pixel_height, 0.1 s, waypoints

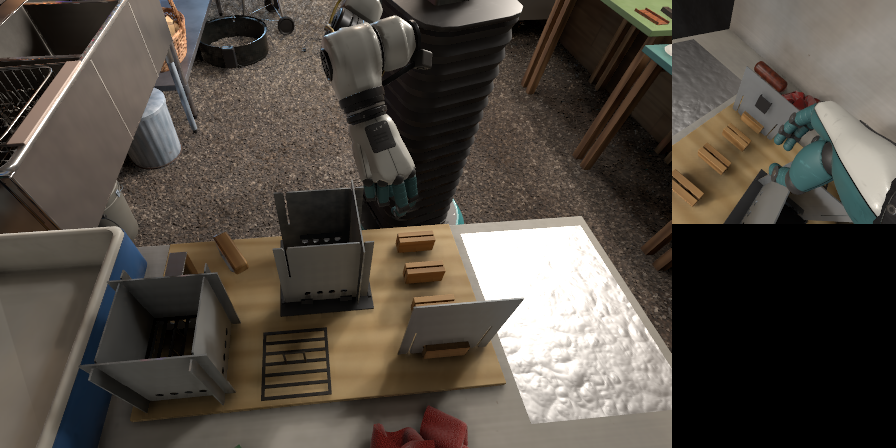R 96 442 408, 15 99 0, 32 -5 -95, 24, tips 15 27 124, 24 66 125, 6 66 126, -10 40 66, -21 39 59. Base. Camera 710, 0 78 63, 100 0 0

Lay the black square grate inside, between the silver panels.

R393197267500500500499t500500500i500500500m500500499r500500500l499500500 B497478508
